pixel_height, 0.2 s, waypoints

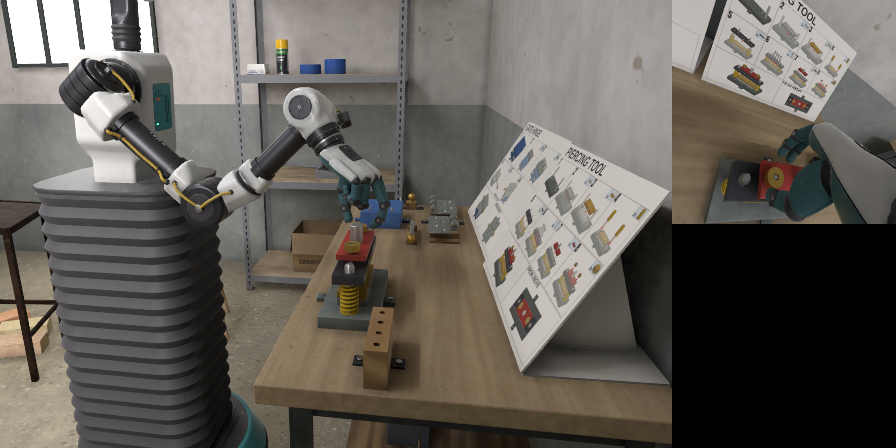R 43 266 937, 0 100 -1, 84 -1 -54, 44, tips 17 21 125, 24 80 125, 7 79 125, -10 41 62, -22 39 57. Base. Camera 411, 0 28 96, 100 1 0

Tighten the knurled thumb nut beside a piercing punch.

R360206166500498500521t498486500i500504500m499504500r500500502l500500502 B500500500
